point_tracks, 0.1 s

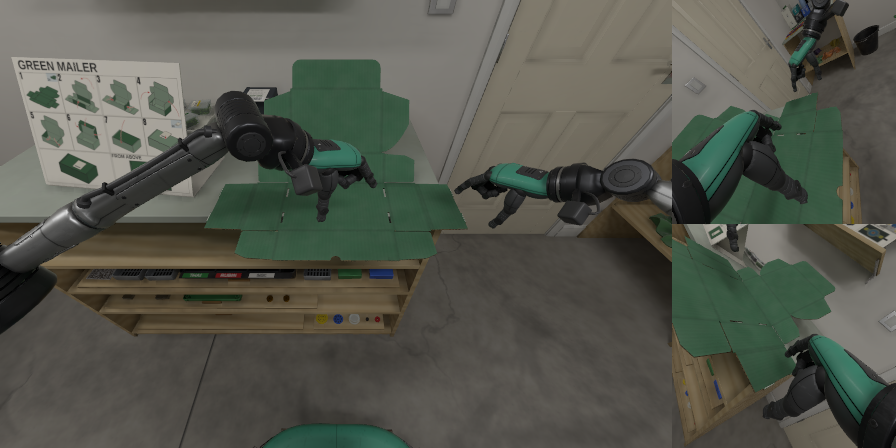R 304 -40 547, -19 47 86, -61 -75 27, 58, tips 15 -3 125, 15 96 126, 6 44 74, -10 40 66, -21 39 59. L 22 -46 456, 17 57 80, -82 54 -21, 71, tips 15 12 123, 15 -104 124, 6 -44 74, -10 -41 66, -22 -39 60. Base. Head 0 39. Camera 1290, 0 -68 -73
0: (521.5, 168.2, 0.444)
1: (489.6, 218.0, 0.537)
2: (462.3, 191.7, 0.558)
3: (0.015, -0.003, 0.125)
4: (0.015, 0.096, 0.126)
5: (0.006, 0.044, 0.074)
6: (-0.010, 0.040, 0.066)
7: (-0.021, 0.039, 0.059)
10: (336.1, 142.4, 0.360)
11: (326.4, 210.8, 0.447)
12: (367.2, 184.7, 0.466)
13: (0.015, 0.012, 0.123)
14: (0.015, -0.104, 0.124)
15: (0.006, -0.044, 0.074)
16: (-0.010, -0.041, 0.066)
17: (-0.022, -0.039, 0.060)
base: (0.000, 0.000, 0.000)
head: (0.008, 0.686)

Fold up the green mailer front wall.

0: (498.9, 178.2, 0.431)
1: (468.3, 225.4, 0.527)
2: (445.2, 197.9, 0.548)
3: (0.015, 0.001, 0.125)
4: (0.015, 0.092, 0.126)
5: (0.006, 0.044, 0.075)
6: (-0.010, 0.040, 0.065)
7: (-0.020, 0.039, 0.060)
10: (328.9, 135.0, 0.382)
11: (317.9, 201.4, 0.468)
12: (360.0, 180.6, 0.485)
13: (0.016, 0.012, 0.123)
14: (0.015, -0.106, 0.124)
17: (-0.022, -0.039, 0.059)
